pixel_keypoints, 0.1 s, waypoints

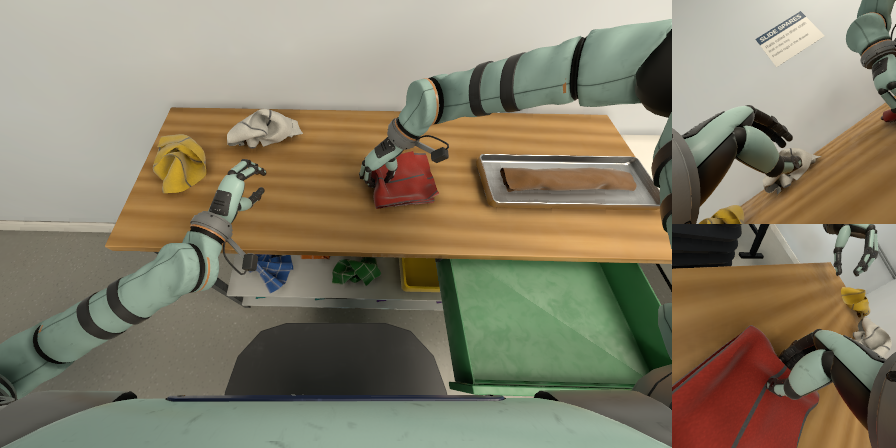R 102 -101 609, 18 43 88, -97 23 8, 20, tips 13 23 104, 18 56 105, 4 55 106. L -149 -82 511, 34 -36 87, -7 91 41, 23, tips 12 -21 104, 18 -57 106, 4 -57 106. Base. Head 0 55. Camera 1355, 0 -47 -88

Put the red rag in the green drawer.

R542380501550431501536436500t500502500i500496500m500497500 L379462500424450498423422502t500500500i500500500m500500500 B501500500 E500498
